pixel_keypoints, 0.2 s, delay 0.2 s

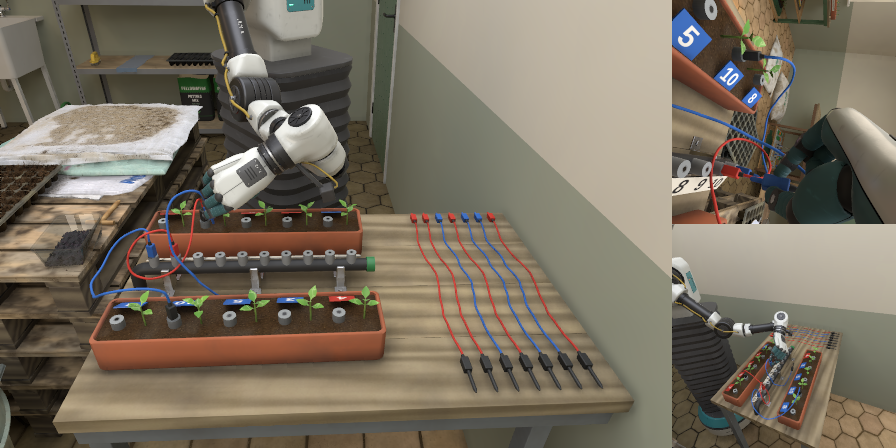R -218 -24 792, -69 34 63, -46 47 -76, 1, tips 16 35 124, 16 58 125, 7 45 62, -10 43 55, -22 42 50. Base. Camera 586, 1 -85 -53

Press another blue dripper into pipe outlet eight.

R404488557365512543360518548t502513496i502487495m500500500r499500500l500500500 B500500500
